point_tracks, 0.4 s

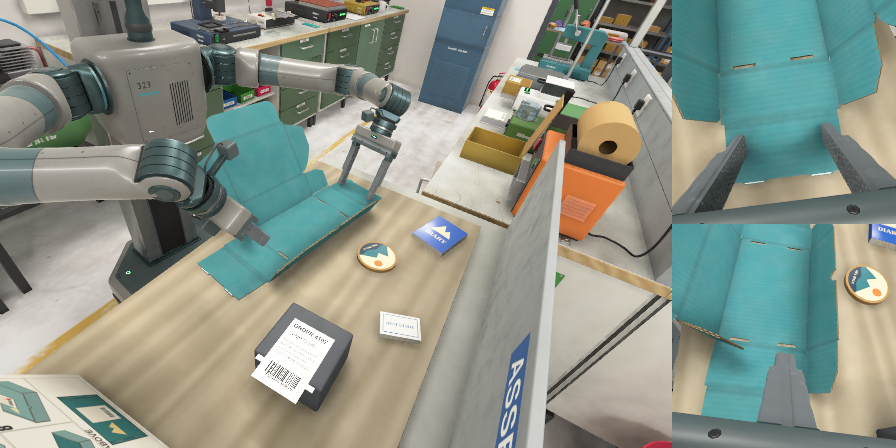R -152 28 705, 31 40 86, 75 46 -48, 0. L 58 -105 1001, -38 88 30, -77 -48 43, 90. Base. Camera 584, 12 -76 -64
0: (225.9, 211.9, 0.601)
1: (257.3, 234.5, 0.709)
2: (263.6, 239.2, 0.700)
10: (372.1, 147.9, 0.966)
11: (340.2, 178.8, 1.025)
12: (370.3, 195.3, 0.978)
base: (0.000, 0.000, 0.000)

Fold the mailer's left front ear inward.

0: (252.8, 243.5, 0.579)
1: (289.1, 268.1, 0.676)
2: (295.2, 272.8, 0.663)
10: (370.4, 154.3, 0.976)
11: (339.3, 184.5, 1.037)
12: (368.8, 201.1, 0.989)
